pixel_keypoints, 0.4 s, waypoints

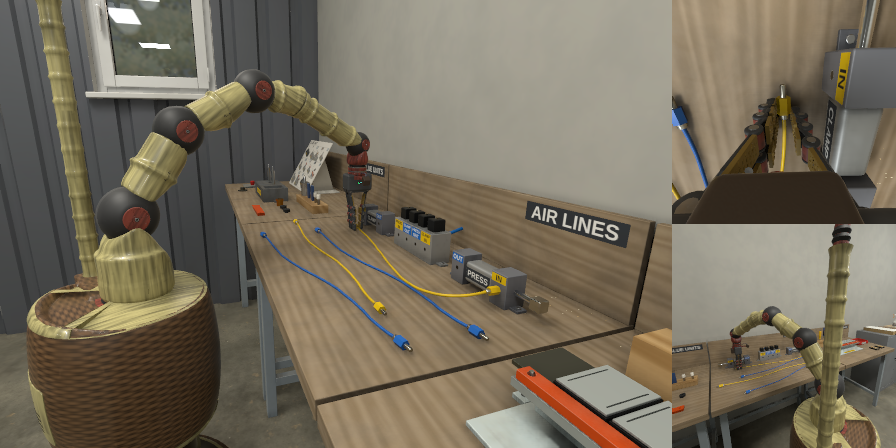R 73 -1 1371, 0 97 26, 94 -9 34, 16. Base. Camera 365, 0 -97 -25

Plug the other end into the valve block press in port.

R519438483518489490523487485 B500500500
